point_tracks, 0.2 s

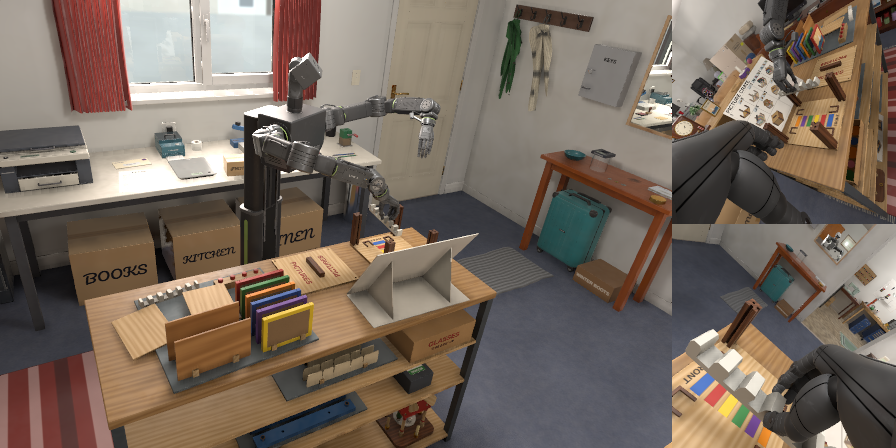R 199 -30 1923, -9 87 49, 87 -17 47, 17, tips 13 22 105, 18 52 106, 3 53 105, -10 51 102, -23 48 92. L 377 -324 2176, -9 87 49, 18 -47 87, 81, tips 13 10 103, 18 -89 104, 3 -90 105, -11 -90 102, -24 -88 86. Base. Camera 1079, 9 -87 -48
0: (389.8, 188.0, 1.865)
1: (381.4, 216.2, 1.915)
2: (389.1, 214.7, 1.932)
3: (0.013, 0.022, 0.105)
4: (0.018, 0.052, 0.106)
5: (0.003, 0.053, 0.105)
6: (-0.010, 0.051, 0.102)
7: (-0.023, 0.048, 0.092)
10: (424.1, 124.6, 2.118)
11: (419.7, 146.9, 2.220)
12: (419.0, 154.4, 2.133)
13: (0.013, 0.010, 0.103)
14: (0.018, -0.089, 0.104)
15: (0.003, -0.090, 0.105)
16: (-0.011, -0.090, 0.102)
17: (-0.024, -0.088, 0.086)
base: (0.000, 0.000, 0.000)

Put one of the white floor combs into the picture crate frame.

0: (389.0, 190.6, 1.871)
1: (382.4, 218.4, 1.924)
2: (387.1, 217.5, 1.934)
3: (0.015, 0.039, 0.100)
4: (0.017, 0.040, 0.102)
5: (0.003, 0.049, 0.103)
6: (-0.010, 0.050, 0.102)
10: (424.1, 124.6, 2.118)
11: (419.7, 146.8, 2.220)
12: (419.0, 154.4, 2.133)
